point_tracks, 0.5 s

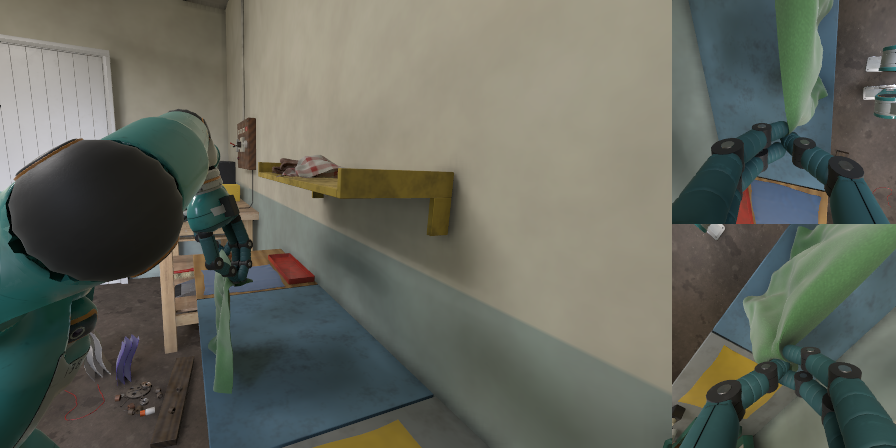R -170 84 554, 24 92 30, 34 -37 86, 0, tips 0 -3 146, 12 7 148, -12 -1 145. L -244 50 708, 24 92 30, -92 32 -25, 0, tips 0 6 147, 12 -3 148, -12 -5 147. Base. Camera 427, 4 -98 -18
0: (210.1, 205.9, 0.517)
1: (231.5, 275.1, 0.545)
2: (238.7, 269.2, 0.562)
3: (0.000, -0.003, 0.146)
4: (0.012, 0.007, 0.148)
5: (-0.012, -0.001, 0.145)
10: (203.0, 193.7, 0.672)
11: (218.3, 247.7, 0.705)
12: (227.5, 244.6, 0.710)
13: (0.000, 0.006, 0.147)
14: (0.012, -0.003, 0.148)
15: (-0.012, -0.005, 0.147)
base: (0.000, 0.000, 0.000)

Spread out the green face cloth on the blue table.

0: (242.0, 245.5, 0.544)
1: (260.9, 309.6, 0.571)
2: (266.9, 302.9, 0.589)
3: (0.000, 0.011, 0.138)
4: (0.012, -0.007, 0.142)
5: (-0.012, -0.008, 0.141)
10: (227.7, 224.1, 0.702)
11: (241.3, 274.6, 0.735)
12: (250.0, 271.6, 0.739)
13: (0.000, -0.011, 0.138)
14: (0.012, 0.011, 0.141)
15: (-0.012, 0.007, 0.142)
